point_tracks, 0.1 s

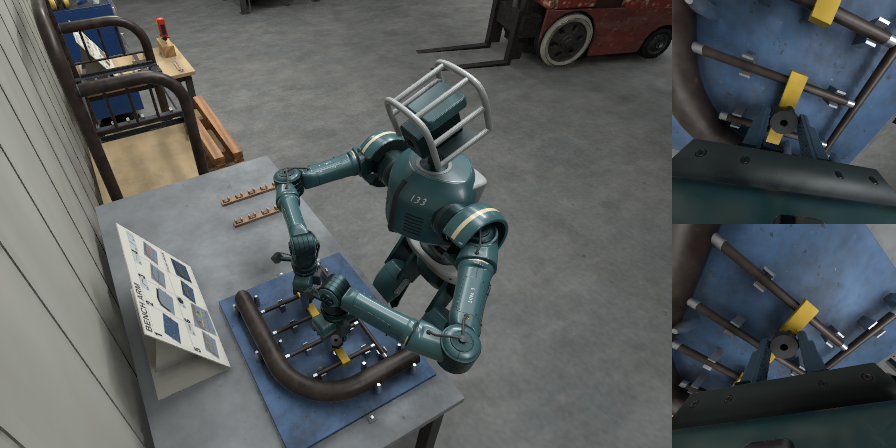R -84 212 1305, 1 75 66, 15 -66 74, 38. L 0 310 1193, 2 74 67, 81 -40 42, 38. Base. Camera 1100, -1 -75 -67
0: (303.8, 268.1, 1.225)
1: (304.1, 304.2, 1.284)
2: (308.1, 288.7, 1.327)
10: (334.0, 312.3, 1.113)
11: (343.6, 334.4, 1.206)
12: (325.8, 345.6, 1.181)
base: (0.000, 0.000, 0.000)

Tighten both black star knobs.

0: (303.9, 267.4, 1.226)
1: (305.5, 298.5, 1.298)
2: (307.0, 293.2, 1.312)
10: (334.2, 312.0, 1.113)
11: (338.1, 338.3, 1.197)
12: (331.6, 341.7, 1.189)
